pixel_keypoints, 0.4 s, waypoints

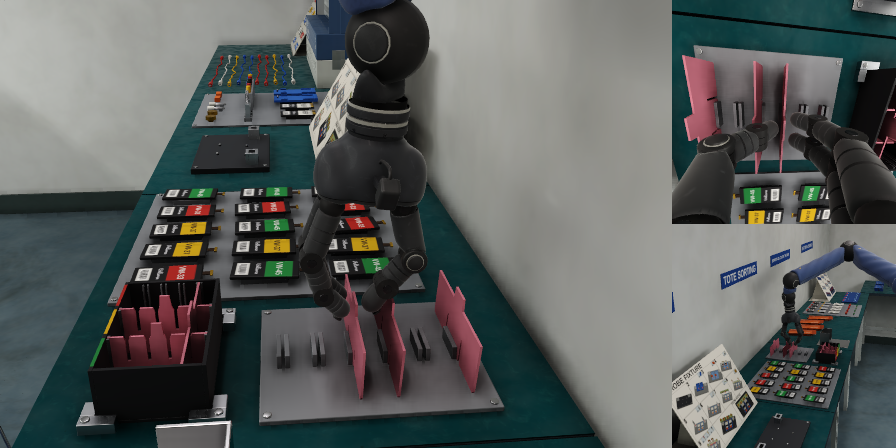R 21 74 701, -10 92 38, -99 -5 -12, 14, tips 0 -19 177, 15 17 178, -15 17 178. Camera 416, 0 -92 -39

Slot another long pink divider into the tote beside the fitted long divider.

R532445500528603499509602501t500509500i500492500m500492500
